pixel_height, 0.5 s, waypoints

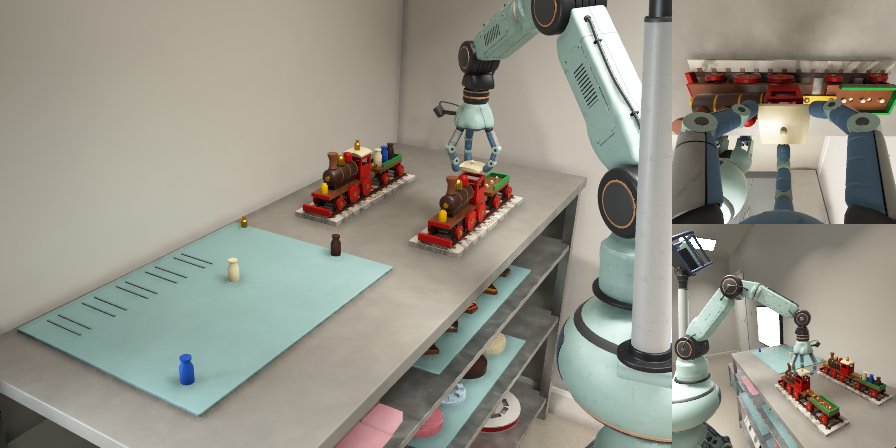R 325 526 1631, 0 100 0, 89 0 46, 64, tips 0 -41 146, 34 20 146, -35 19 146. Base. Camera 683, 0 39 92, 100 -1 0

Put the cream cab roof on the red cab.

R468168143500500500485t500506499i494496499m505497499 B500500500
